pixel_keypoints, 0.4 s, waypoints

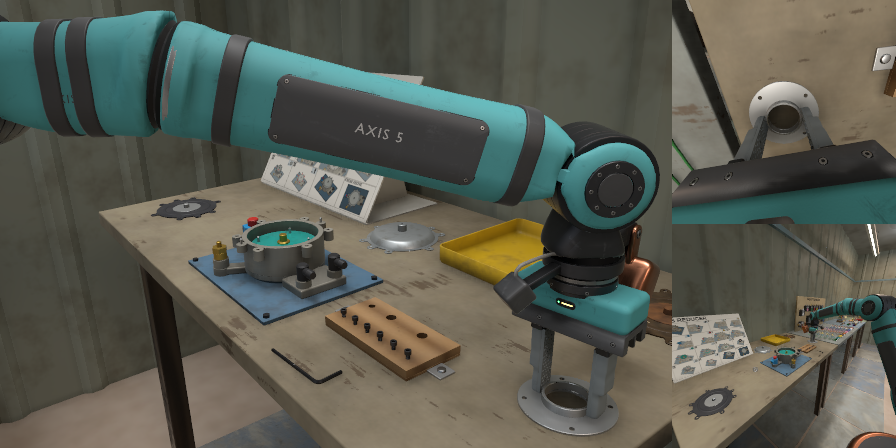R 234 167 585, 4 94 34, -66 -23 72, 48. Base. Camera 383, -5 -94 -34

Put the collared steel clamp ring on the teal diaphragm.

R700537544719712546665677537 B500500500
